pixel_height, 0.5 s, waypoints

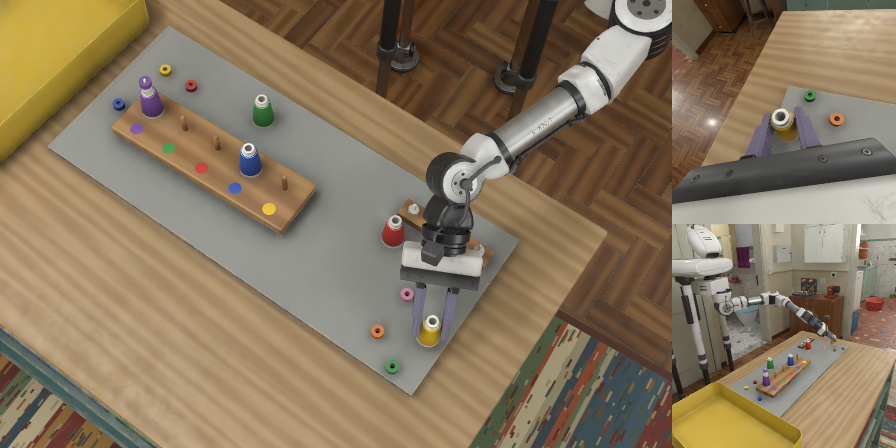R 154 1262 459, -12 63 -77, -99 0 15, 30. Camera 1319, 1 90 45, 100 -1 0

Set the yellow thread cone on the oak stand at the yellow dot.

R351219110500531500470
